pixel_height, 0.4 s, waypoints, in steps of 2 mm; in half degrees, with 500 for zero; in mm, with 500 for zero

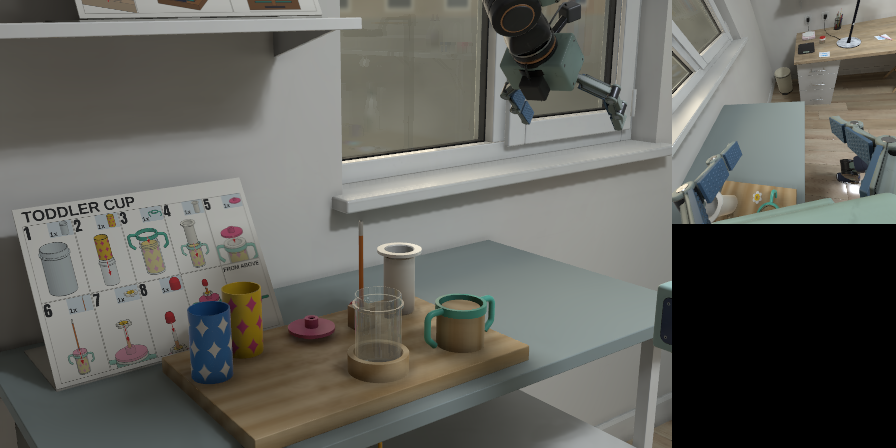R 369 164 1234, 50 64 58, 77 -1 -64, 138. Camera 1362, 0 25 97, 100 2 0

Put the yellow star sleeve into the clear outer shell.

R559126595500493500494
